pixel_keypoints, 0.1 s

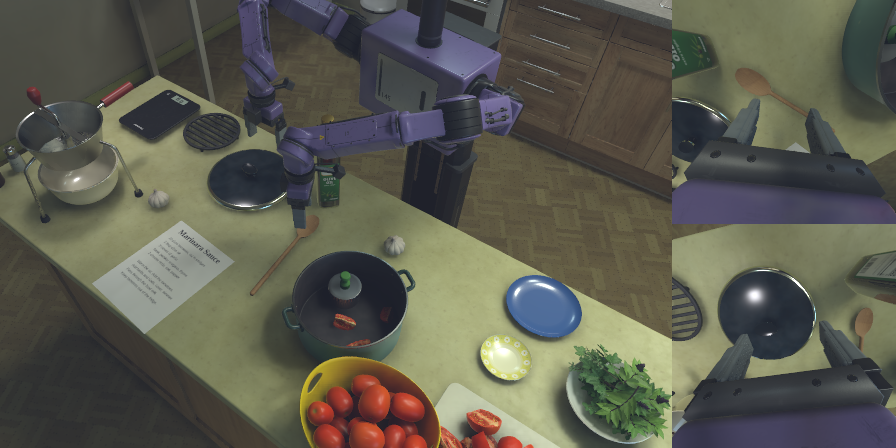R -188 -232 1475, -1 66 75, 81 45 -39, 94. L -81 -29 1327, 0 66 75, -13 75 -65, 65. Base. Camera 1116, 1 -66 -75

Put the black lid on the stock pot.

R426316500 L464428500463500500469462500 B500500487
